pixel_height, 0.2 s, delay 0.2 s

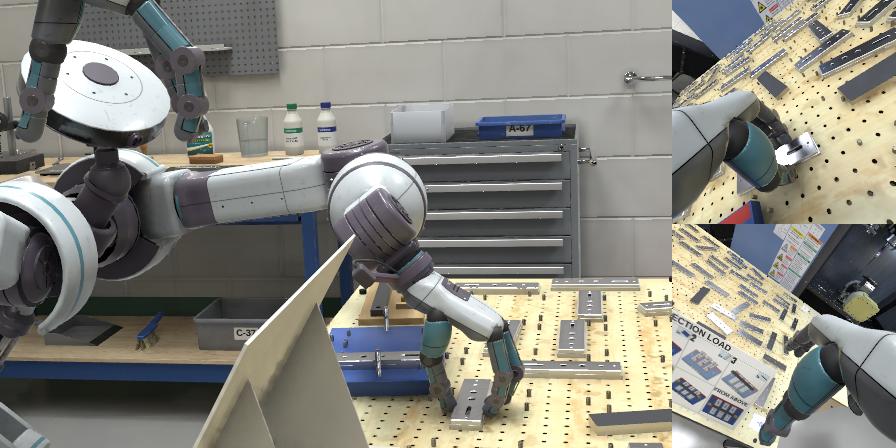R -192 78 904, 0 100 0, 98 0 -22, 119, tips 21 -14 152, 30 130 154, 6 130 155. L 143 501 1339, 0 100 0, -98 0 21, 33, tips 21 -32 153, 33 -85 154, 9 -86 154. Camera 521, -1 19 98, 100 6 0

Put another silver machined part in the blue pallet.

R109119444t500500500i500500500m500500500 L468393028500500500485t504465488i498519495m499517494
